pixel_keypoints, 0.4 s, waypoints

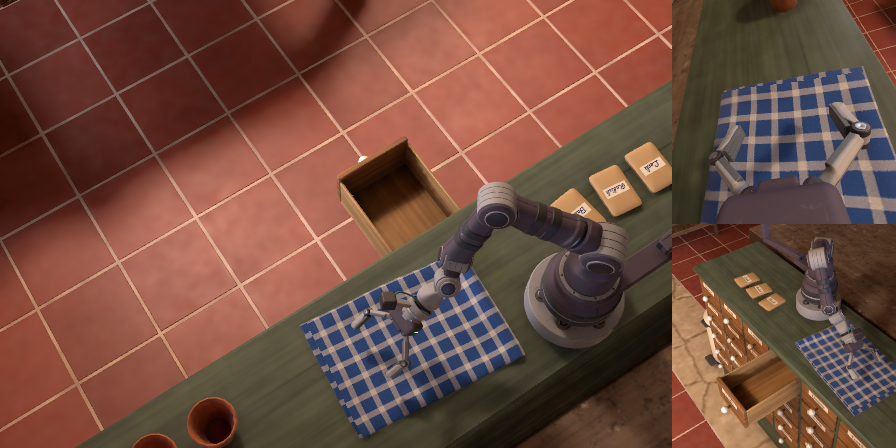R 60 220 1587, -65 66 37, -55 -75 36, 92. Camera 2452, -3 -42 -91

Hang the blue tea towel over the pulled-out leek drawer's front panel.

R575643521546744519511667519
